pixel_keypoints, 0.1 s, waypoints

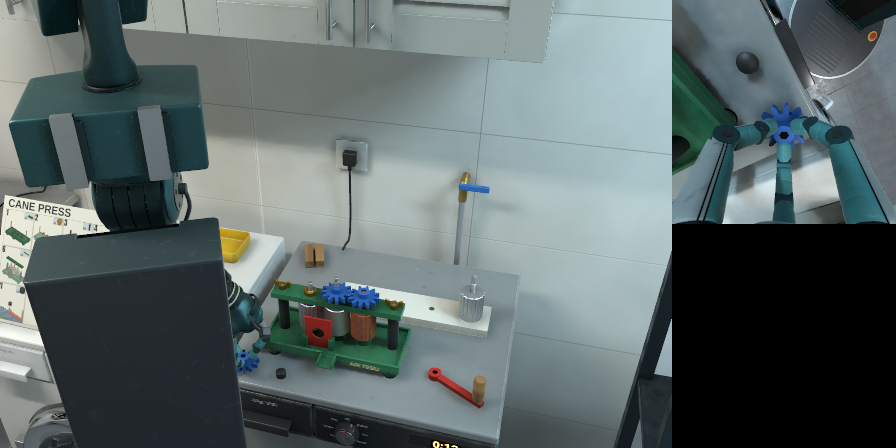R -200 284 1505, 2 84 53, -97 14 -18, 20, tips 0 -18 152, 15 9 152, -17 10 152. Base. Camera 1929, -2 -84 -54

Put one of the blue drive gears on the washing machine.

R402635502413695501402699503t500515493i481489489m520488489 B500500500
